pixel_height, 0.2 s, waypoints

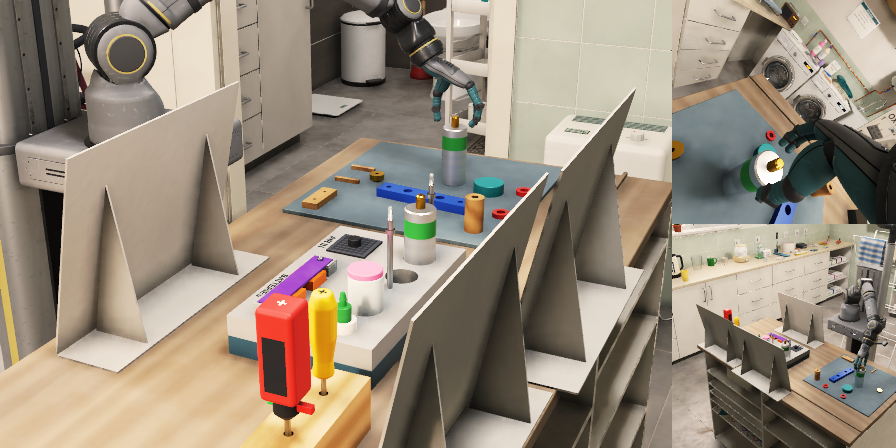R 212 554 1797, 0 100 0, 89 0 -46, 57, tips 13 5 105, 20 74 106, 6 74 105. Base. Camera 689, -1 39 92, 100 1 0

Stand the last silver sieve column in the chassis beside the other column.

R454128115500500500501t500500500i500500500m500500500 B500500500
